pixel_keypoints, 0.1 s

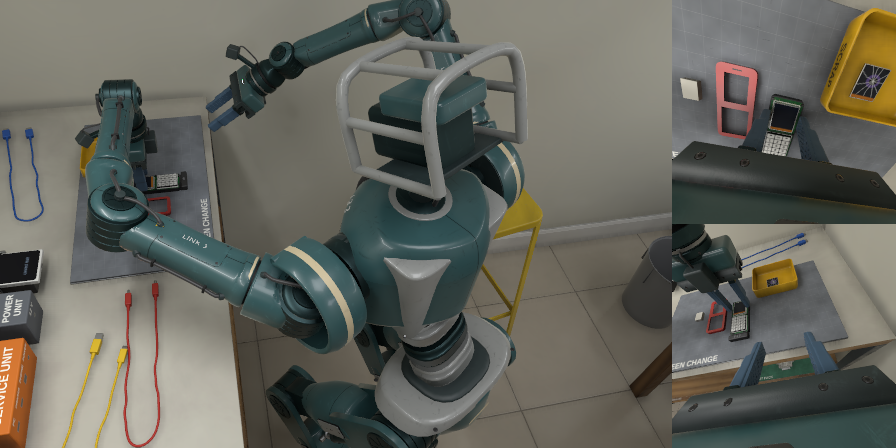R -270 -238 1286, -81 50 32, -21 -75 63, 55. L -410 -98 1232, -6 66 75, -21 -74 63, 38. Base. Camera 921, 6 -66 -75

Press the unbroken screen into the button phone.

R419292500 L295363498 B500500500
